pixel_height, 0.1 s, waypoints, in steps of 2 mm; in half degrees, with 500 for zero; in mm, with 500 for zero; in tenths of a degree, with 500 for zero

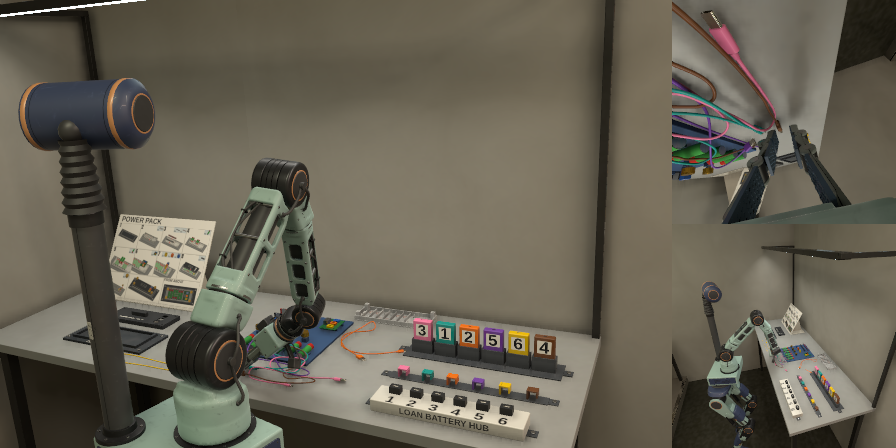R -280 757 1532, -65 65 39, -52 -1 -85, 23. Base. Camera 1644, -2 26 97, 100 6 0

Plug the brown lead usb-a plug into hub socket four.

R242365442500500500500 B500500500
